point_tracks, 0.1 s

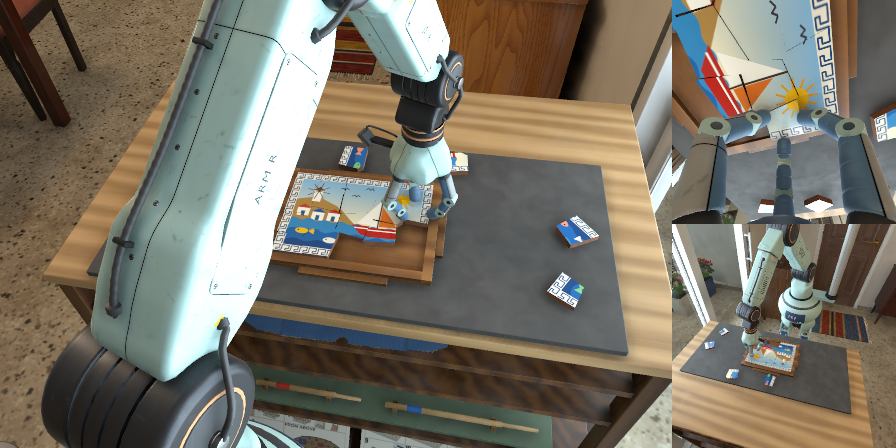R 131 -29 916, 5 66 75, 85 -42 32, 35, tips 0 -26 146, 22 13 145, -22 13 146. Base. Camera 718, -5 -66 -75
0: (420.0, 149.5, 0.826)
1: (401.9, 212.5, 0.907)
2: (429.0, 198.6, 0.925)
3: (0.000, -0.026, 0.146)
4: (0.022, 0.013, 0.145)
5: (-0.022, 0.013, 0.146)
base: (0.000, 0.000, 0.000)

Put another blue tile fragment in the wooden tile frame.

0: (420.0, 149.2, 0.826)
1: (401.5, 212.5, 0.907)
2: (429.5, 198.2, 0.925)
3: (0.000, -0.028, 0.146)
4: (0.023, 0.014, 0.146)
5: (-0.023, 0.014, 0.146)
